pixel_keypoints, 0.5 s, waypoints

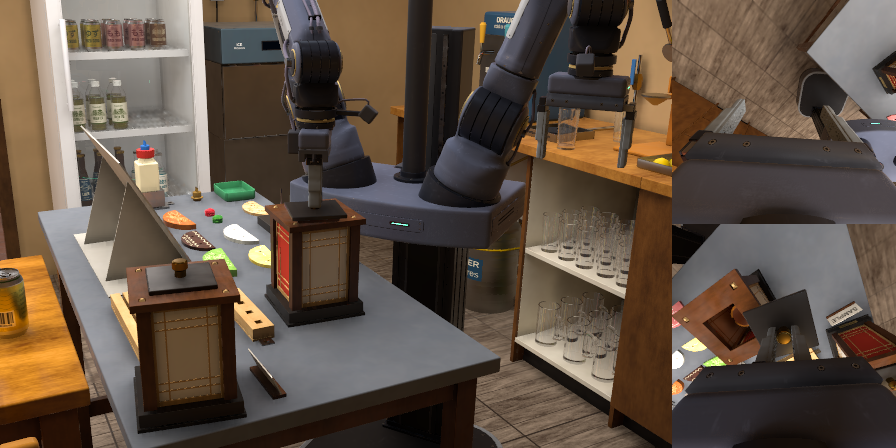R -34 -44 1250, -1 96 30, -4 30 -95, 20. L 377 -107 1146, -1 95 31, -88 -16 46, 110. Base. Camera 584, 1 -95 -31

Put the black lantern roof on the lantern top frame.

R477347576476442570478448579 L751278501700388500786402500 B500500500
